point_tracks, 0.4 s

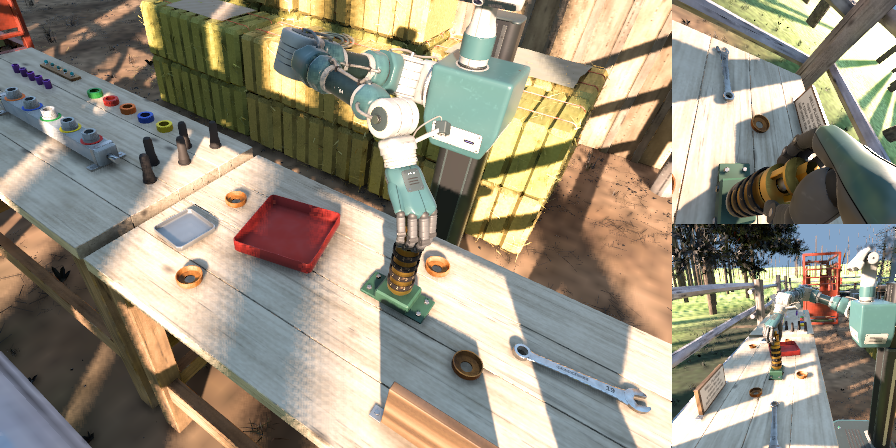R 145 20 830, -5 76 65, 39 62 -69, 40, tips 16 20 124, 22 75 125, 4 76 125, -12 69 122, -27 71 109. Base. Camera 731, 5 -76 -65
0: (422.2, 182.1, 0.752)
1: (402.9, 223.8, 0.850)
2: (418.8, 243.6, 0.809)
3: (0.016, 0.020, 0.124)
4: (0.022, 0.075, 0.125)
5: (0.004, 0.076, 0.125)
6: (-0.012, 0.069, 0.122)
7: (-0.027, 0.071, 0.109)
base: (0.000, 0.000, 0.000)

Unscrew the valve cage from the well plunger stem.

0: (421.1, 182.0, 0.752)
1: (398.4, 230.0, 0.836)
2: (421.1, 237.1, 0.824)
3: (0.015, 0.037, 0.120)
4: (0.021, 0.064, 0.124)
5: (0.004, 0.069, 0.124)
7: (-0.027, 0.070, 0.109)
